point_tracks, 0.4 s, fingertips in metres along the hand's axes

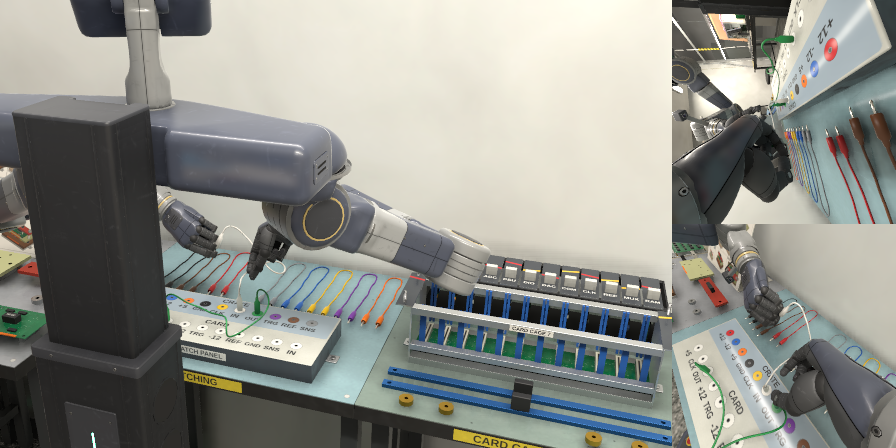R -167 92 1470, -43 90 8, -26 -21 94, 13, tips 15 27 124, 15 67 125, 7 45 72, -10 41 66, -22 39 58. L -259 61 1603, 74 47 49, -34 -37 86, 0, tips 17 -38 106, 19 -52 108, 6 -45 63, -10 -43 56, -22 -42 51. Base. Camera 787, 1 -92 -39
0: (277.1, 215.3, 1.460)
1: (252.8, 271.3, 1.454)
2: (250.3, 266.8, 1.486)
3 thumb: (0.015, 0.027, 0.124)
4 index: (0.015, 0.067, 0.125)
5 middle: (0.007, 0.045, 0.072)
6 ring: (-0.010, 0.041, 0.066)
7 little: (-0.022, 0.039, 0.058)
10: (170.2, 225.6, 1.544)
11: (215.7, 249.2, 1.612)
12: (217.5, 252.9, 1.594)
13 thumb: (0.017, -0.038, 0.106)
14 index: (0.019, -0.052, 0.108)
15 middle: (0.006, -0.045, 0.063)
16 ring: (-0.010, -0.043, 0.056)
17 little: (-0.022, -0.042, 0.051)
base: (0.000, 0.000, 0.000)

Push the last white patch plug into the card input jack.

0: (288.2, 196.1, 1.527)
1: (253.9, 243.2, 1.520)
2: (252.6, 239.3, 1.550)
3 thumb: (0.016, 0.027, 0.124)
4 index: (0.015, 0.066, 0.125)
5 middle: (0.007, 0.043, 0.074)
6 ring: (-0.010, 0.041, 0.065)
7 little: (-0.021, 0.039, 0.060)
10: (170.3, 225.7, 1.544)
11: (215.8, 249.3, 1.612)
12: (217.6, 253.0, 1.595)
13 thumb: (0.019, -0.045, 0.103)
14 index: (0.020, -0.046, 0.103)
16 ring: (-0.010, -0.043, 0.057)
